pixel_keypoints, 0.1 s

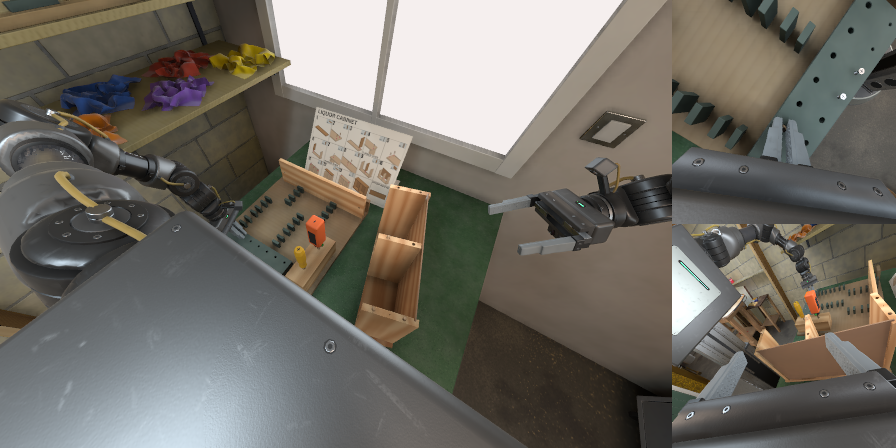R 339 6 438, -94 21 27, 8 -63 77, 110. L -347 38 823, 30 58 76, -17 81 -56, 7. Base. Head 34 55. Camera 760, 0 -57 -82

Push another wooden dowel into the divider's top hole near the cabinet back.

R746482500 L383484499404516503406511496 B500500500
